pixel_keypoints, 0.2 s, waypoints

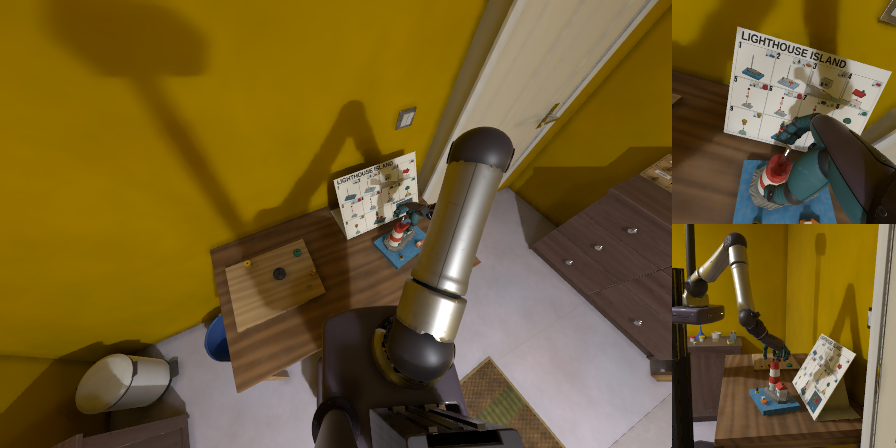R 264 -5 923, -37 62 70, -29 -79 54, 68, tips 15 5 124, 24 88 125, 6 88 125, -10 40 66, -22 39 59. Base. Camera 1752, 0 -56 -83

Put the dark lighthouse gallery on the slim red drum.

R575457438561502450552478444t500499500i500500500m500500500r500500499l500500500 B500500500
